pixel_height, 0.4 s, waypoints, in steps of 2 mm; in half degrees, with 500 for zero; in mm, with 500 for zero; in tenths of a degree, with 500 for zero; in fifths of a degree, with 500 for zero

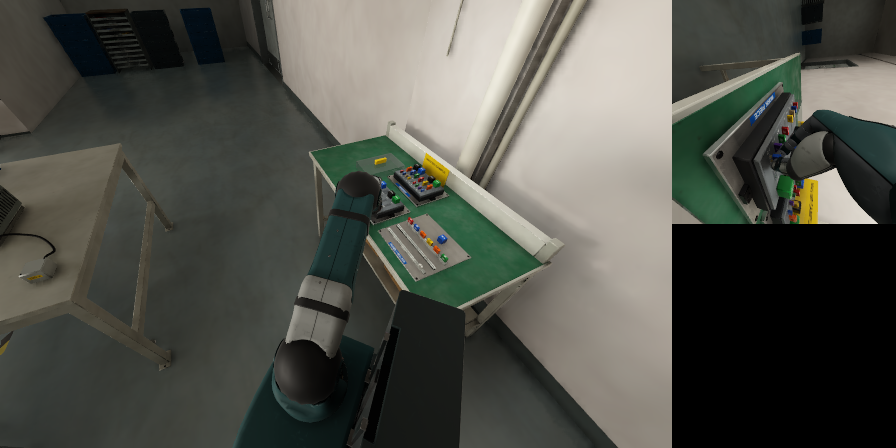R 197 751 839, 61 73 31, -40 -6 92, 0, tips 15 42 124, 17 56 126, 7 45 63. Base. Head -68 46. Camera 1618, 0 72 69, 100 0 0

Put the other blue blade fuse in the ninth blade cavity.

R379206431499500500500t504520492i504476490m500500499 B500500500 E501500
